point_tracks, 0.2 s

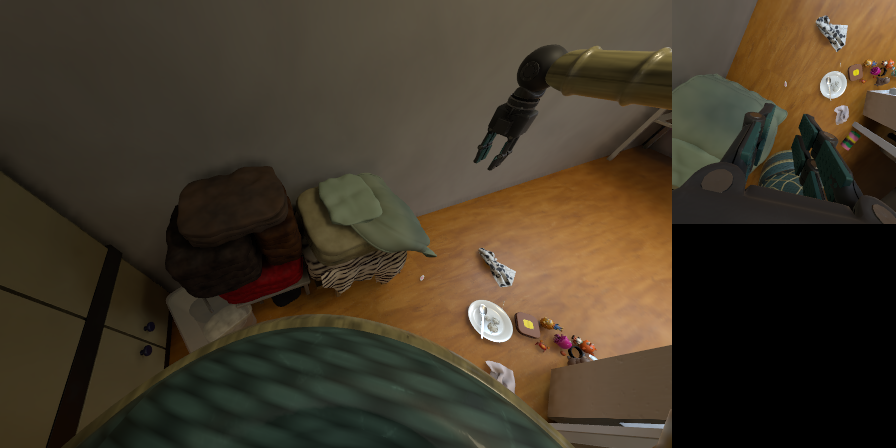R 464 -198 679, 1 65 76, 57 62 -54, 34. Base. Head 15 50. Camera 1158, 0 -64 -77
0: (511.5, 117.7, 0.588)
1: (480.0, 153.6, 0.693)
2: (496.7, 161.9, 0.664)
base: (0.000, 0.000, 0.000)
head: (0.262, 0.872)

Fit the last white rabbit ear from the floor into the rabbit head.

0: (503.7, 139.9, 0.646)
1: (475.1, 170.1, 0.751)
2: (491.5, 177.4, 0.725)
head: (0.264, 0.872)
